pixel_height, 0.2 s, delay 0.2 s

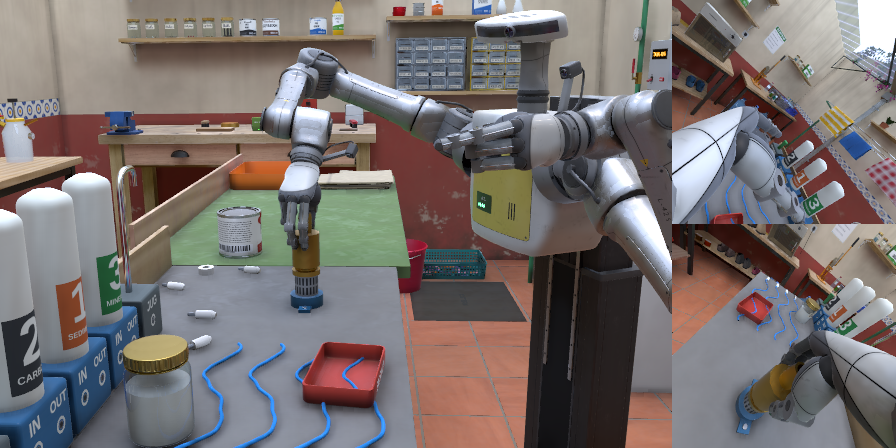R -65 322 1221, -1 100 0, -27 0 -96, 46, tips 13 19 134, 26 82 135, 6 82 135, -11 47 60. L 145 92 837, -96 11 25, 25 0 97, 73, tips 9 10 133, 17 -112 134, 7 -47 81, -11 -44 72. Base. Camera 457, 0 23 97, 100 1 0

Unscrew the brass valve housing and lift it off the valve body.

R305237136500501499485t502541486i497477494m500480493r500499500 L450139366500500500501t500500500i500500501m500500501r500500500 B500500500
